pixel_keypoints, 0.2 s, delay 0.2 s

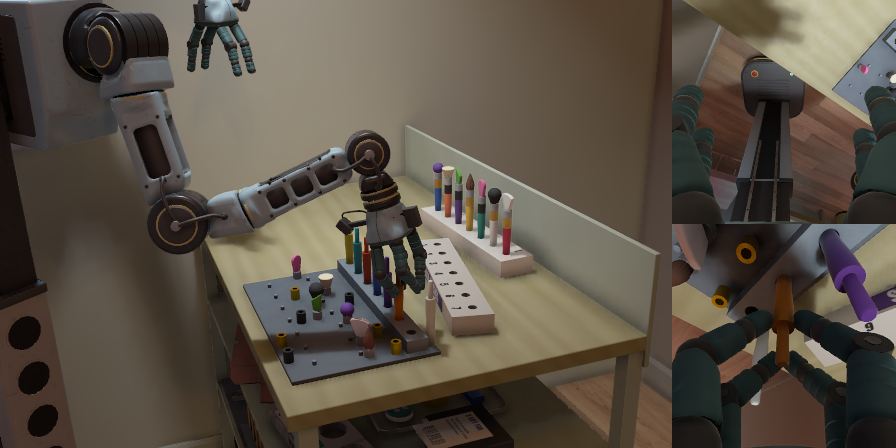R 114 96 1213, 30 93 20, 46 -32 83, 13, tips 19 -15 131, 19 14 131, -19 5 131, -19 -7 131. L -229 -313 1510, 4 94 35, 78 18 -60, 112, tips 19 66 131, 19 -66 131, -19 -66 131, -19 66 131. Base. Camera 610, -5 -94 -35

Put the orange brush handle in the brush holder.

R550464494569573499574566490t500507498i500489496m500488494r500511495 L378170500 B500500500
